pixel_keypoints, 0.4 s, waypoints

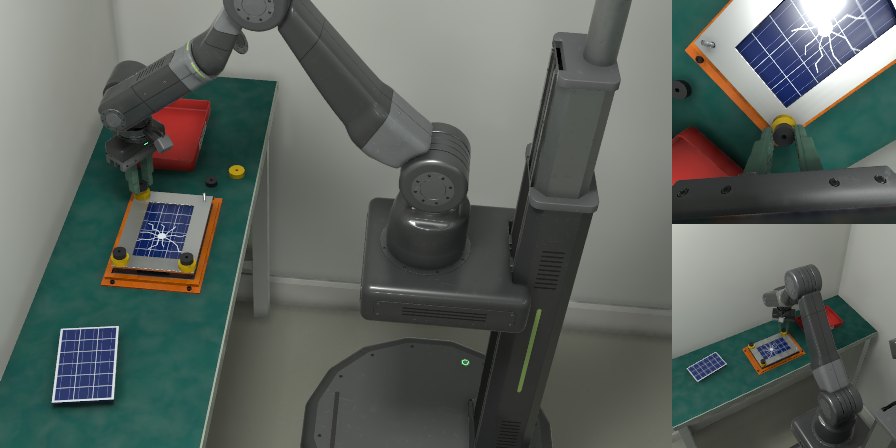R -375 -80 2007, -4 73 68, -62 52 -59, 24. Base. Camera 1376, 4 -74 -68

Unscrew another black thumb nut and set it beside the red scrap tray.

R300350496313419494298432496 B500500500
